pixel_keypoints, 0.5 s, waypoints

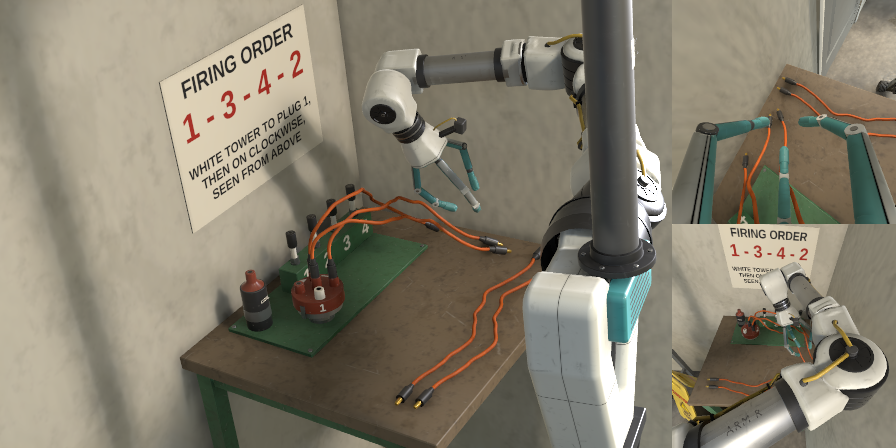R 252 -47 2011, 56 59 58, -45 81 -38, 51, tips 0 -32 199, 27 16 199, -27 16 200. Base. Camera 1125, -13 -87 -48

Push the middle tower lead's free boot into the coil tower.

R622447531666485522638525535t500500500i501500500m500500500 B500500500
